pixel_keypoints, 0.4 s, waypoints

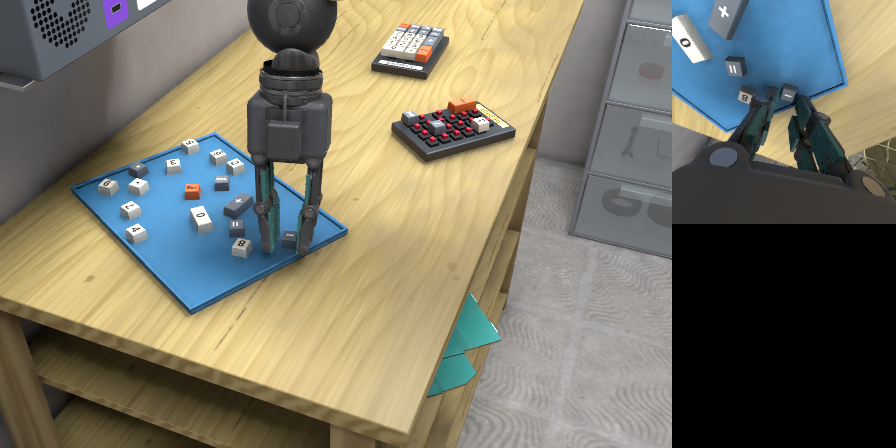R -52 6 816, -4 92 38, 99 8 -8, 25. Camera 539, 1 -79 -61

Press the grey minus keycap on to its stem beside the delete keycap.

R454347501438505501465509502
